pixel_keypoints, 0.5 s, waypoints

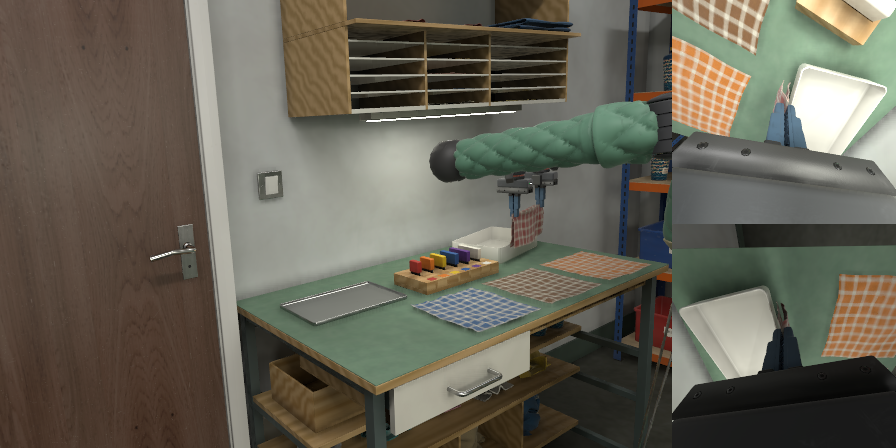R 767 -75 2053, 6 98 19, 74 9 -67, 2. L 621 -37 1900, 6 98 19, -73 -9 67, 3. Base. Camera 1346, -6 -98 -19

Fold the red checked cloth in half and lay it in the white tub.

R687434520686480519688480522 L661446522657494524665495521 B500500500
